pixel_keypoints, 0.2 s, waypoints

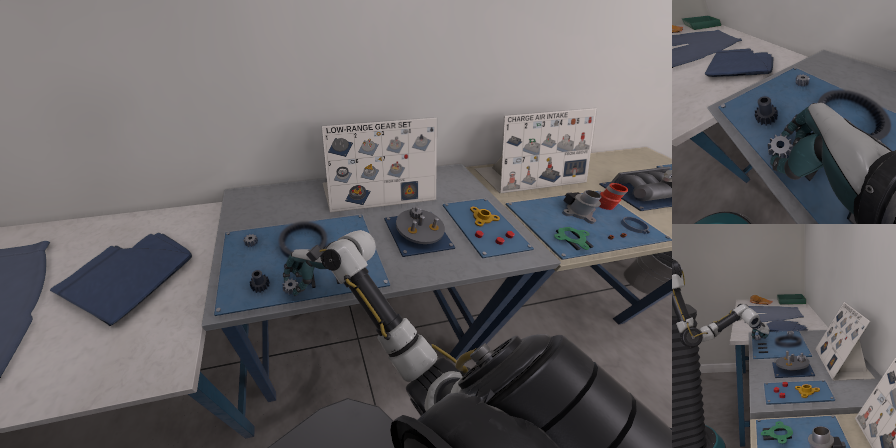R -118 159 714, -45 84 31, -62 -54 56, 19, tips 15 22 124, 15 68 125, 7 43 68, -10 40 60, -21 39 54. Base. Head -33 43. Camera 640, 0 -72 -69

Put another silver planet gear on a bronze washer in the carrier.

R474529489456590495452580484t502523494i504477493m500500498r500500498l500500499 B500500500
